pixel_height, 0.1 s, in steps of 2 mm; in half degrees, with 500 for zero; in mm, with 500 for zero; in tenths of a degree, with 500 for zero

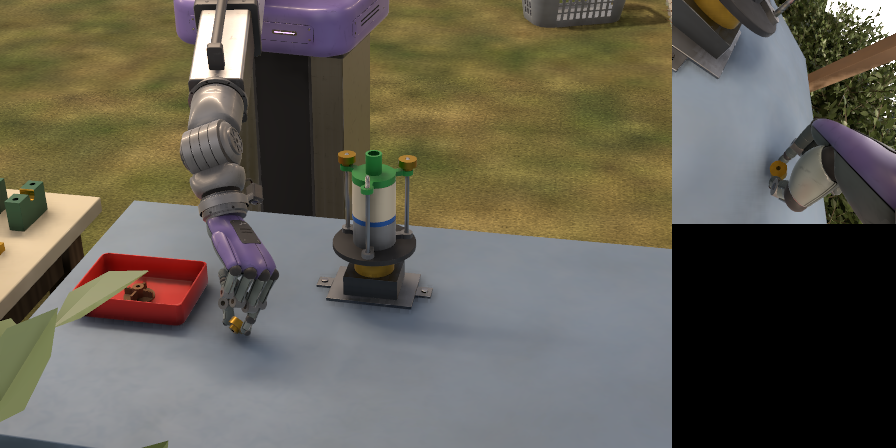R -141 735 1116, -28 92 -29, 72 0 -69, 2, tips 15 31 122, 16 64 123, 7 32 70, -8 29 64, -17 31 57. Base. Camera 1561, -1 47 88, 100 2 0

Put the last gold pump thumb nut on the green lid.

R236320413521500480498t501512496i502490498m500500500r500500498l500500501 B500500500
